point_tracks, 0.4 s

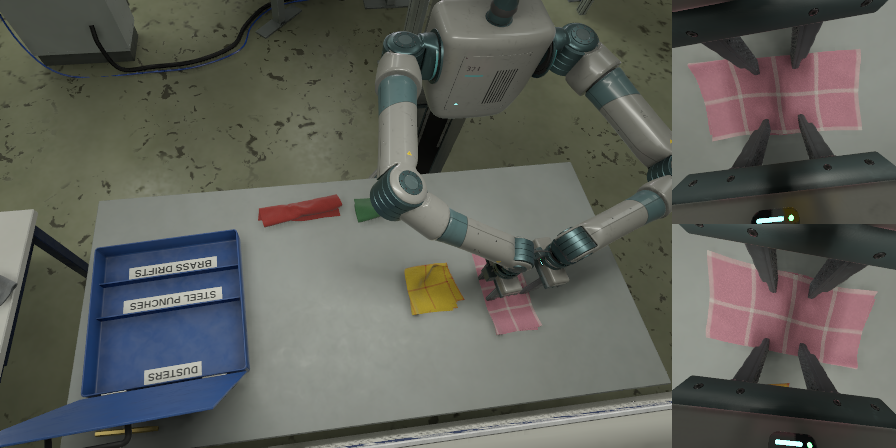R 446 186 1215, 5 44 90, 19 88 -44, 54. L 548 169 1227, -12 46 88, -19 -88 44, 52. Base. Camera 2045, 4 -45 -89
0: (498.7, 272.6, 1.107)
1: (481.7, 274.2, 1.231)
2: (490.6, 298.0, 1.199)
10: (541.8, 264.6, 1.121)
11: (514.5, 268.5, 1.242)
12: (523.8, 291.3, 1.211)
base: (0.000, 0.000, 0.000)

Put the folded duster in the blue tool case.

0: (497.8, 273.1, 1.111)
1: (481.1, 274.7, 1.235)
2: (490.0, 298.4, 1.203)
10: (540.9, 265.1, 1.125)
11: (513.8, 269.0, 1.246)
12: (523.0, 291.6, 1.215)
